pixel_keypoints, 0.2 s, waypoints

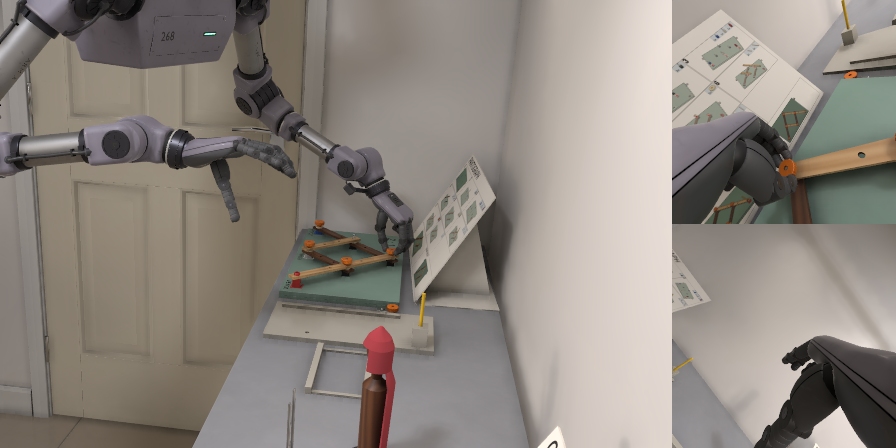R -122 -51 1234, 61 79 -2, 79 -61 -6, 96, tips 15 -12 123, 26 105 124, 5 106 125, -16 106 122, -40 102 103. L 137 60 1855, -6 94 33, -83 -23 51, 18, tips 15 -31 124, 22 -65 125, 5 -64 124, -12 -43 56, -28 -40 51. Base. Camera 690, 6 -95 -31

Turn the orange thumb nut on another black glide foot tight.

R381367500398485500453420500i500500500m500500500r500500500 L559466501552532501556537500t502480493i499512496m500509497r500502501l500501501 B500500500
